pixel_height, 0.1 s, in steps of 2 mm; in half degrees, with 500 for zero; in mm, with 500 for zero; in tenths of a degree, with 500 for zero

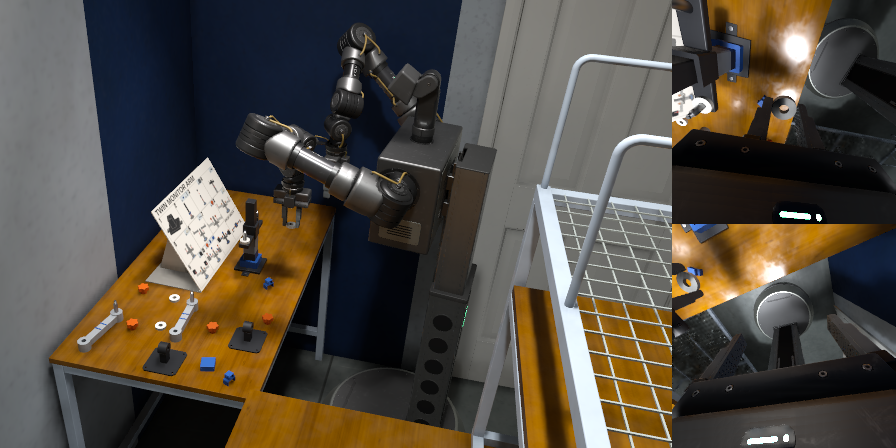R 58 930 1840, 0 100 0, 33 0 95, 110. L -69 1013 1730, 0 100 0, 98 0 -19, 31. Base. Camera 2013, 4 50 86, 100 -7 0

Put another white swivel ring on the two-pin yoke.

R332186541 L278208509500499500469 B500500500
